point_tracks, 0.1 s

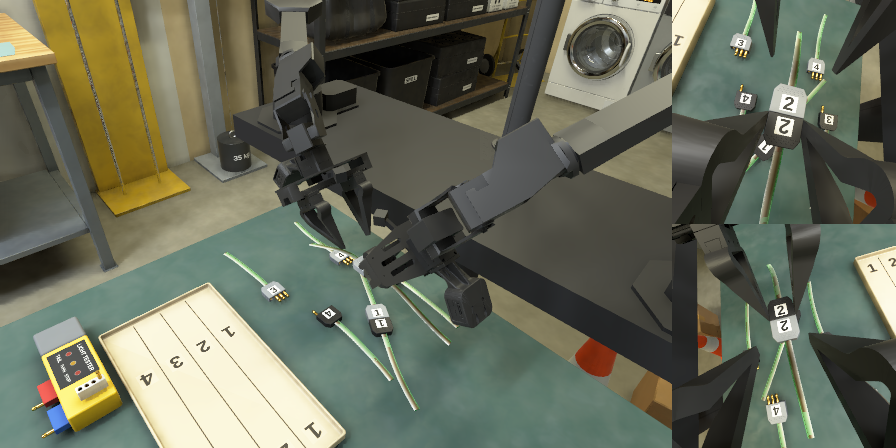R 23 16 659, 40 91 9, -75 38 -55, 48. L 61 65 636, -38 41 83, 76 -37 53, 31. Camera 518, 2 -81 -59
0: (317.2, 157.8, 0.649)
1: (367.1, 224.8, 0.678)
2: (333.2, 243.3, 0.641)
10: (425.0, 236.9, 0.536)
11: (390.9, 261.8, 0.650)
12: (365.1, 277.4, 0.622)

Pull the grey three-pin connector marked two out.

0: (317.9, 171.0, 0.651)
1: (367.7, 237.3, 0.680)
2: (333.8, 256.3, 0.643)
10: (425.0, 237.0, 0.536)
11: (388.5, 263.2, 0.647)
12: (367.7, 275.8, 0.625)
